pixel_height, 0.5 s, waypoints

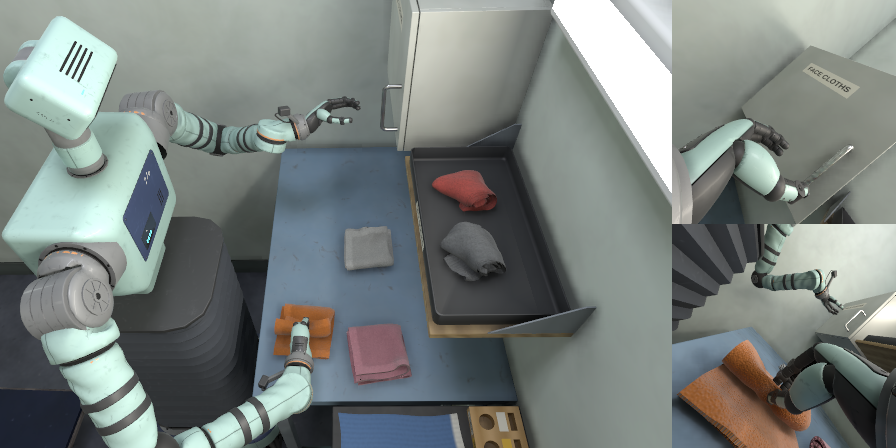R -107 1030 505, 6 80 60, 8 -60 80, 5, tips 13 27 105, 18 45 106, 4 45 105. L 22 666 893, 94 -14 -31, -31 0 -95, 48, tips 12 -9 105, 18 -70 105, 4 -70 105. Base. Camera 1072, -2 77 63, 100 2 0

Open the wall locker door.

R301335042489500501536t500486500i500521499m500521500 L351111406500500500501t500500500i500500500m500500500
